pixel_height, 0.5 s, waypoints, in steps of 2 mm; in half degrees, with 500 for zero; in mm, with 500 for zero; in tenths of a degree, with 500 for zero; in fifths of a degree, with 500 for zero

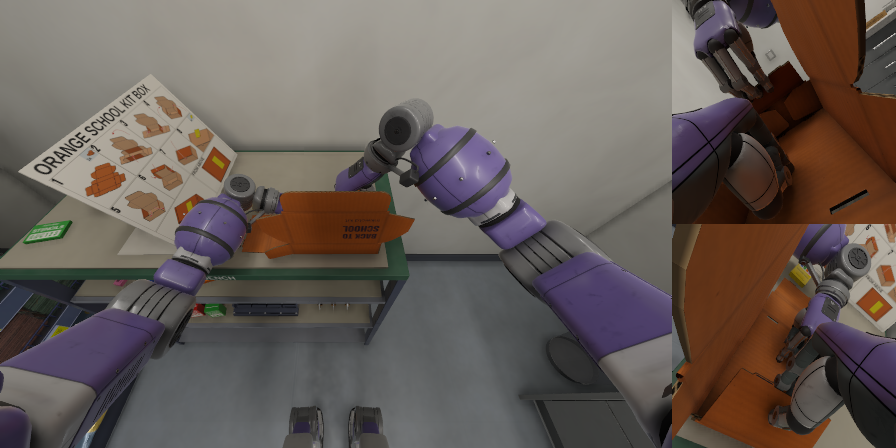R 53 397 353, 22 97 8, -97 22 8, 9, tips 12 24 125, 23 47 125, 4 50 124, -13 51 122. L -37 485 371, 51 86 2, -86 51 -2, 0, tips 22 -44 81, 17 -49 125, 6 -44 75, -10 -40 66. Base. Head 0 52. Camera 1384, 0 79 62, 100 0 0

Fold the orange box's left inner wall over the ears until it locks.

R357210492499500501543t504482499i498527501m500524502r501523499 L322227446499500501500t500500500i499492501m500500500r500500500 B500500500 E501499
